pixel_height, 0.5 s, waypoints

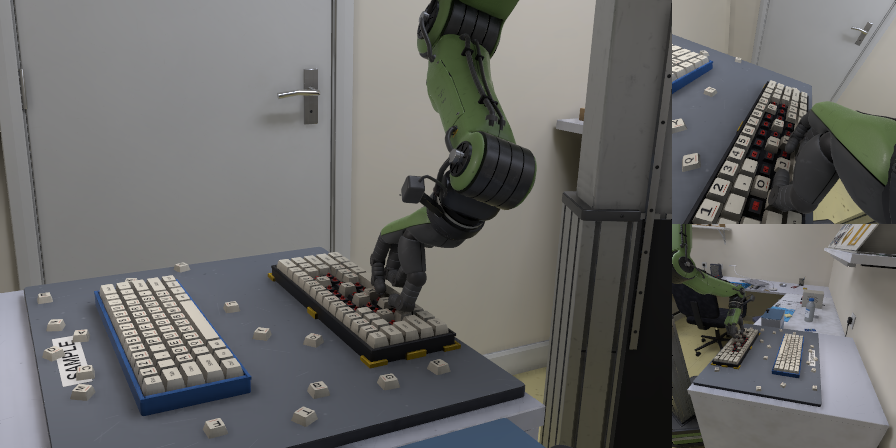R 63 329 807, -26 96 -5, -32 -4 95, 14, tips 17 27 106, 17 67 108, 7 43 74, -10 41 66. Base. Camera 364, 0 28 96, 100 -1 0

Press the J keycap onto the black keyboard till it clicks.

R394302043481488496501t500500500i500501500m500500500r500500500 B500500500
